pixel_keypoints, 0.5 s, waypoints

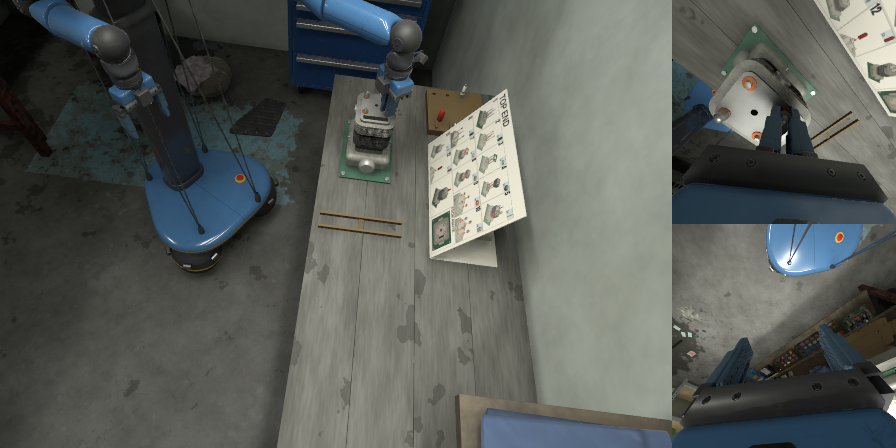R -489 -268 1110, 0 56 83, 59 -67 45, 94. L 143 -317 1173, -8 51 86, 47 77 -42, 13. Base. Camera 1046, 8 -51 -86

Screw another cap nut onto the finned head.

R295289500 L559275502547337497553320506 B501500500
